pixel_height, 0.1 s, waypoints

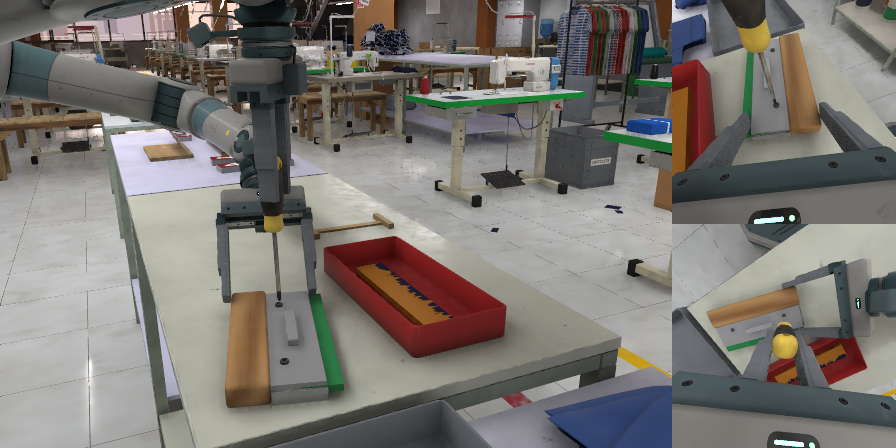R -84 195 750, 0 100 0, 28 0 96, 31. L -103 353 780, 11 64 -76, -99 0 -14, 111. Base. Camera 389, -1 31 95, 100 2 0

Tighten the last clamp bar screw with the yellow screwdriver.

R274187193500426500469 L269288037500501501496 B500500500
